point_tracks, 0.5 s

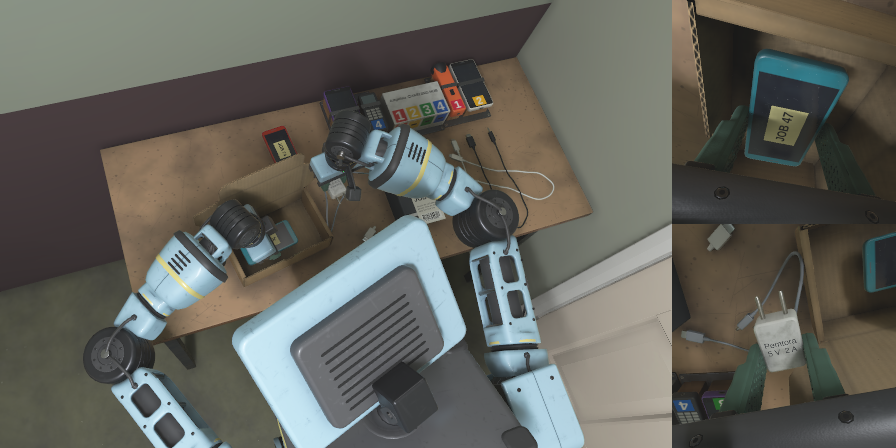R -6 -91 1277, -13 32 94, -87 41 -26, 33. L -149 38 1310, 18 18 97, -49 -84 25, 60. Base. Camera 1302, 12 -35 -93
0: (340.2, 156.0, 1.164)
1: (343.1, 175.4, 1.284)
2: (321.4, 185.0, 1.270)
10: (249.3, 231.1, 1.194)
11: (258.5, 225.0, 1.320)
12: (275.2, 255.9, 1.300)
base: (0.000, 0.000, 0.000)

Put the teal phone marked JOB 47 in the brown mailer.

0: (340.3, 156.0, 1.164)
1: (341.8, 176.0, 1.283)
2: (322.8, 184.4, 1.270)
10: (249.7, 237.7, 1.230)
11: (259.5, 232.7, 1.354)
12: (273.9, 259.1, 1.338)
